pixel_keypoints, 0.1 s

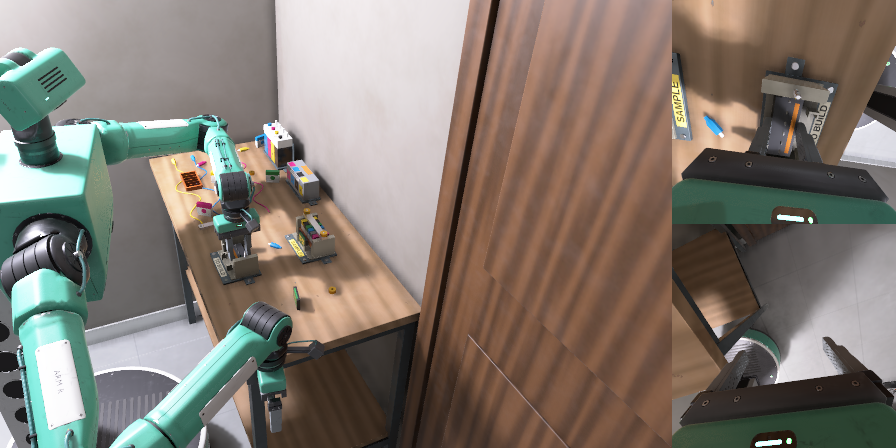R -130 353 1115, -3 82 57, 26 56 -79, 110. L -258 78 1497, -3 82 57, -91 22 -36, 35. Base. Camera 961, 3 -82 -57

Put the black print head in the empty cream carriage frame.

R432701500429724500440803500 L400489502401545506407542497 B500500500
